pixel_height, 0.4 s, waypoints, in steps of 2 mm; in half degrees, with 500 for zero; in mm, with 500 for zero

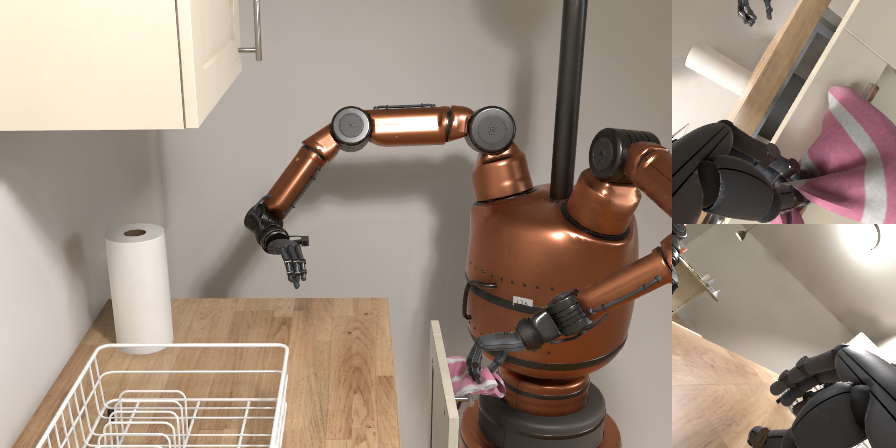R -91 725 1721, 25 74 -63, 27 -68 -68, 30, tips 13 18 104, 18 60 106, 3 61 105, -11 61 103. L 269 839 1503, -34 94 -4, 92 32 -20, 0, tips 12 -32 105, 21 -43 106, 3 -45 105, -11 -39 103. Camera 1694, 0 33 94, 100 1 0

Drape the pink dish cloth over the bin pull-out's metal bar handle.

R298278485t500500501i500500500m500500500r500500500 L482377424502494504500t503481492i496511495m500506497r500499500
